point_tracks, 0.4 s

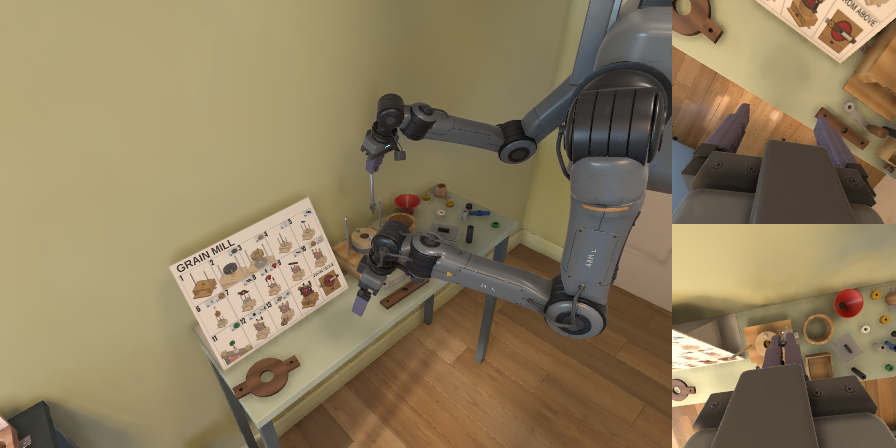R 107 -168 1236, -15 58 80, 78 -43 46, 8. L 78 178 1040, -19 69 70, 48 -56 68, 94. Base. Camera 908, -9 -80 -59
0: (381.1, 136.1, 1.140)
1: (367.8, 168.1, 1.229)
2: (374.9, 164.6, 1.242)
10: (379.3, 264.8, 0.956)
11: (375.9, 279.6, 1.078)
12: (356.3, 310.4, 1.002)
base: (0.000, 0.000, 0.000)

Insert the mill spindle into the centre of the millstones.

0: (371.2, 149.7, 1.095)
1: (359.1, 181.8, 1.185)
2: (364.3, 179.1, 1.194)
10: (379.3, 264.8, 0.956)
11: (376.0, 279.7, 1.078)
12: (356.4, 310.5, 1.001)
